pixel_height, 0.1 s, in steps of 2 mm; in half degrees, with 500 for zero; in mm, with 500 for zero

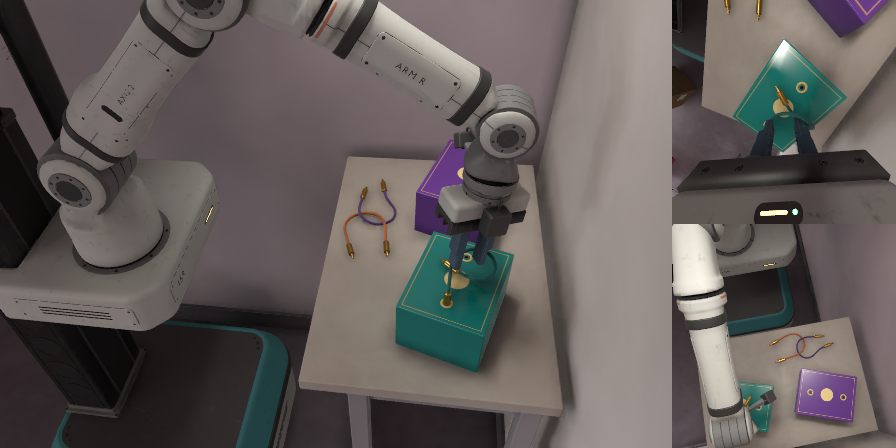R 150 644 565, -12 99 -8, 94 14 31, 28. Camera 1498, -4 71 71, 100 6 0

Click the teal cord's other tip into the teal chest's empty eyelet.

R460249426483496490500
